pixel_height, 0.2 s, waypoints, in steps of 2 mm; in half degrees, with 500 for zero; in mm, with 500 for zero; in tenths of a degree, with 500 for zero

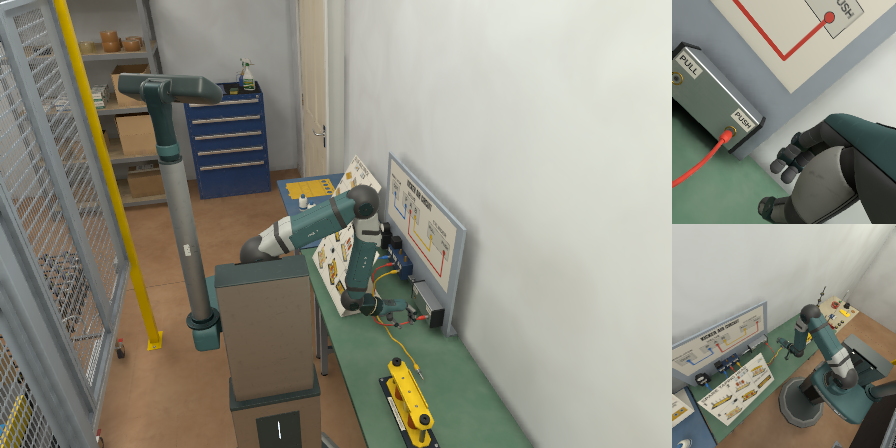R 234 1115 1184, 43 90 0, 88 -42 21, 25, tips 15 27 124, 24 67 126, 6 67 125. Base. Camera 1234, 0 52 86, 100 0 0

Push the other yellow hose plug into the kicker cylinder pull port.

R404322059500500500501t500500501i501501499m500500500 B428500499
